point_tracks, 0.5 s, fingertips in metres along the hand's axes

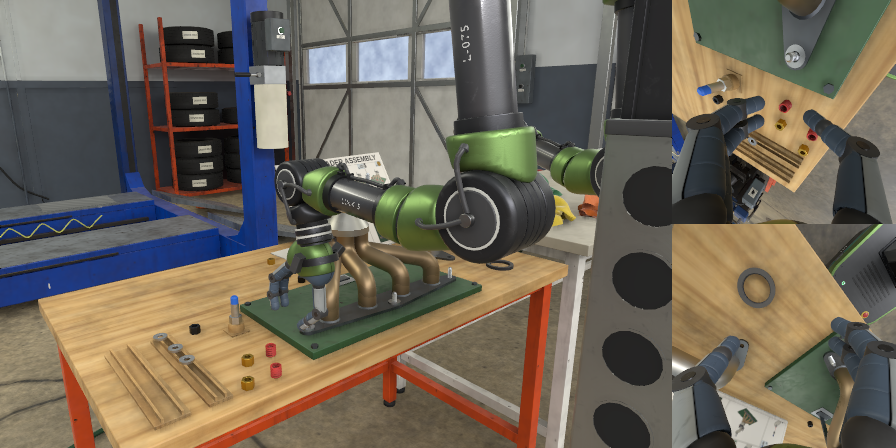R 393 -1 1256, 1 97 26, -3 26 -97, 100, tips 0 -59 145, 12 58 147, -12 58 146. L -78 154 878, -33 83 46, 68 54 -49, 43, tips 0 30 145, 12 -29 146, -12 -30 147. Base. Camera 453, -1 -97 -25
0: (494.0, 175.3, 1.225)
1: (484.5, 216.6, 1.314)
2: (497.5, 228.8, 1.198)
3 thumb: (0.000, -0.059, 0.145)
4 index: (0.012, 0.058, 0.147)
5 middle: (-0.012, 0.058, 0.146)
10: (312.0, 256.5, 0.823)
11: (302.3, 322.0, 0.862)
12: (279.6, 299.5, 0.893)
13 thumb: (0.000, 0.030, 0.145)
14 index: (0.012, -0.029, 0.146)
15 middle: (-0.012, -0.030, 0.147)
base: (0.000, 0.000, 0.000)

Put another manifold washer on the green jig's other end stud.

4 index: (0.012, 0.059, 0.146)
10: (267.2, 254.7, 0.862)
11: (262.7, 322.9, 0.882)
12: (229.1, 317.0, 0.852)
13 thumb: (0.000, 0.031, 0.145)
